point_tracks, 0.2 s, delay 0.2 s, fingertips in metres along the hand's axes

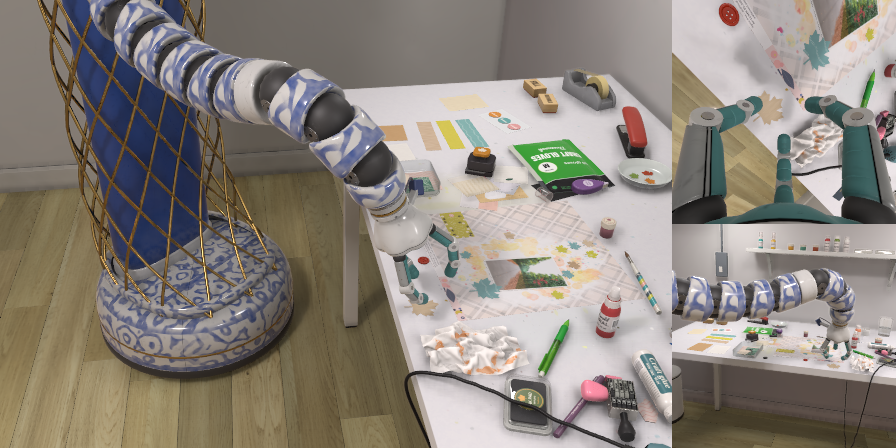R 144 87 1197, 42 72 55, 56 27 -78, 55, tips 0 -36 147, 31 18 146, -31 18 146. Camera 1547, 0 -83 -56
0: (397.8, 223.1, 1.131)
1: (411.3, 270.2, 1.227)
2: (442.5, 286.0, 1.168)
3 thumb: (0.000, -0.036, 0.147)
4 index: (0.031, 0.018, 0.146)
5 middle: (-0.031, 0.018, 0.146)

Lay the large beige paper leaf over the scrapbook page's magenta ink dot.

0: (397.7, 226.1, 1.134)
1: (411.1, 272.9, 1.230)
2: (442.3, 288.8, 1.171)
4 index: (0.031, 0.018, 0.147)
5 middle: (-0.031, 0.018, 0.147)
